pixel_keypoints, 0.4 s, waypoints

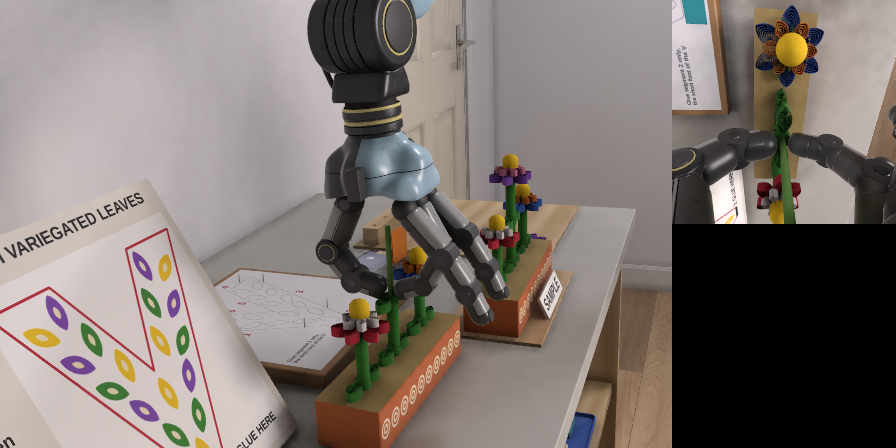R 61 75 847, 13 96 27, 89 1 -45, 9, tips 0 -18 158, 30 106 170, 0 14 160, -30 106 171. Camera 442, -7 -95 -29

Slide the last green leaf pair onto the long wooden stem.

R542421495538583498572585493t500494500i500503498m500507500r500503498
